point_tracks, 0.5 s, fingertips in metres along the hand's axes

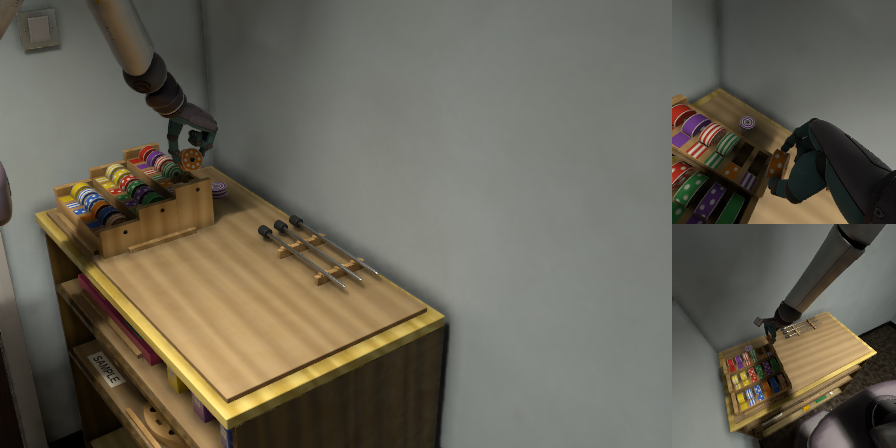R -293 -141 1575, -16 81 57, 75 -27 60, 27, tips 15 17 124, 15 73 125, 6 44 66, -10 42 59, -22 41 53. Base. Camera 784, 0 -89 -46
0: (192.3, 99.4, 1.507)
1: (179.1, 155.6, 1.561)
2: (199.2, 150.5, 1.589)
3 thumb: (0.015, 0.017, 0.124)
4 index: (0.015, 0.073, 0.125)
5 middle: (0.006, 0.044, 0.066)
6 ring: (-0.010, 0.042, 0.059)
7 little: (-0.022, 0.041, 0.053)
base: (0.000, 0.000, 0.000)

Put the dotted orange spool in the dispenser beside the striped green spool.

0: (187.6, 102.1, 1.550)
1: (173.0, 149.5, 1.622)
2: (186.2, 146.0, 1.640)
3 thumb: (0.015, 0.024, 0.123)
4 index: (0.016, 0.067, 0.124)
5 middle: (0.007, 0.045, 0.066)
6 ring: (-0.011, 0.042, 0.059)
7 little: (-0.021, 0.041, 0.054)
